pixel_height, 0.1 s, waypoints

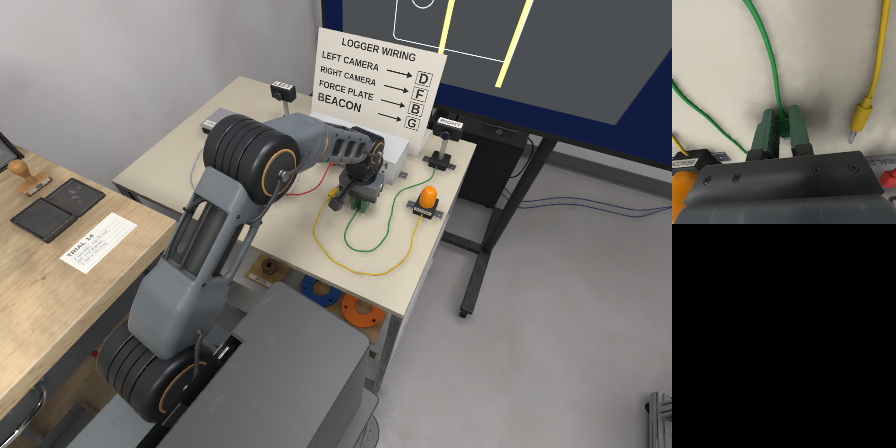R 45 691 583, 0 100 0, -89 0 45, 16. Base. Camera 706, -2 80 60, 100 3 0

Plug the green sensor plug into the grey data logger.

R359198028500500500484 B500500500
